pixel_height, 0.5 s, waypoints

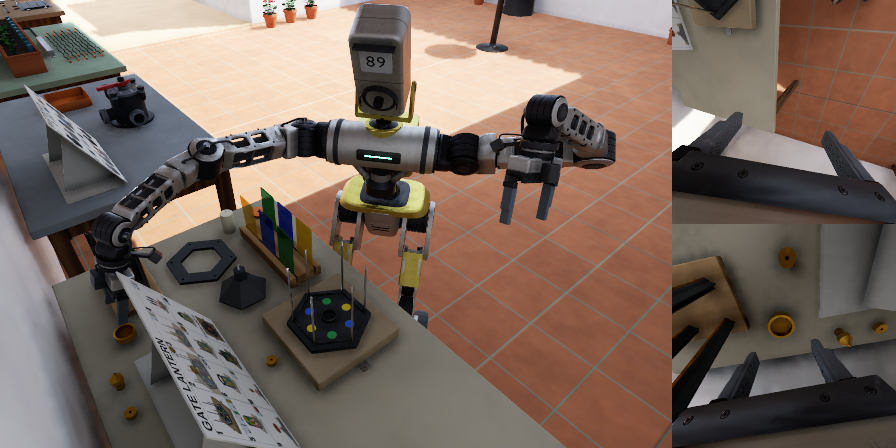R -514 767 676, -21 96 -18, 66 0 -75, 72. L 379 550 723, -10 92 -38, 84 28 46, 110. Base. Camera 873, -1 62 79, 100 1 0

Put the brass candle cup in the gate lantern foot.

R123330027499501500500 L524215323 B500500500
